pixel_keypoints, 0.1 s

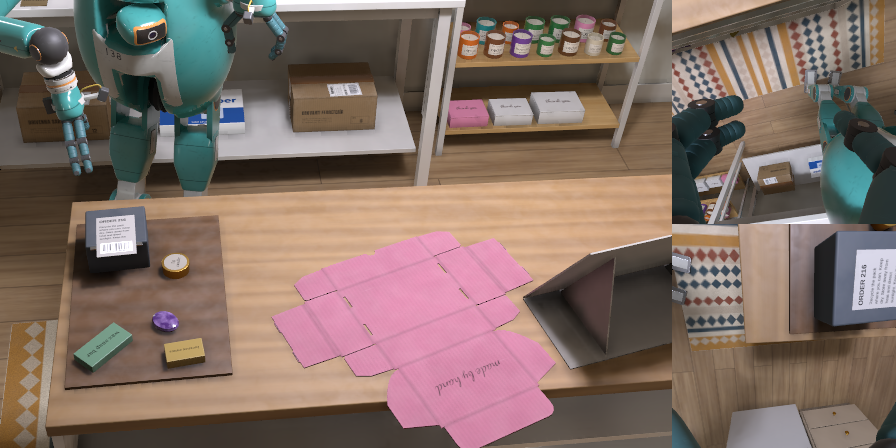R -513 -147 1938, 16 83 53, 20 50 -84, 126, tips 0 -101 126, 12 102 129, -12 102 129. L -173 -372 2019, -5 74 67, -99 -14 9, 74, tips 0 51 146, 12 -40 142, -12 -40 142. Base. Camera 1373, 5 -74 -67

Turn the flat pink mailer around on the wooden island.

R225326496255384493231431491t500500500i500500500m500500500 L418164500401235500437242500t500491495i500504493m500504493
